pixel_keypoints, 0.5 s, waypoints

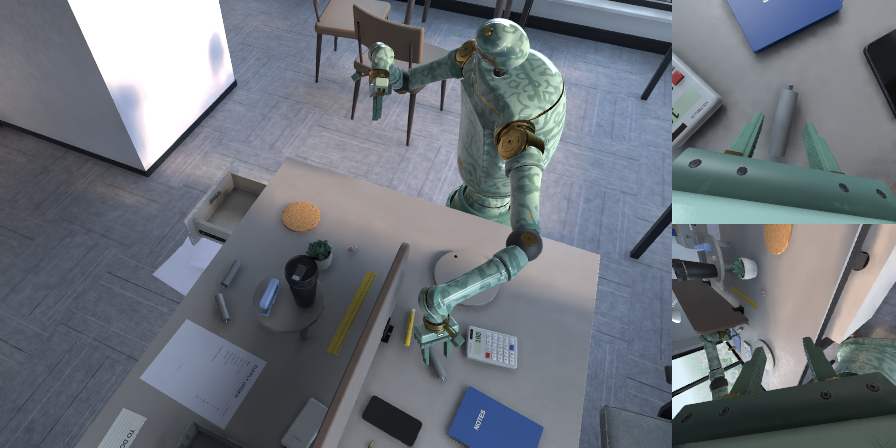R 144 -382 1651, -6 99 9, -8 -9 99, 50. L 284 374 1320, 12 84 52, -95 24 -18, 53. Base. Camera 2053, -1 -62 -78

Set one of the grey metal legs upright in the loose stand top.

R542286500 L598661514587712513609701513 B500500500
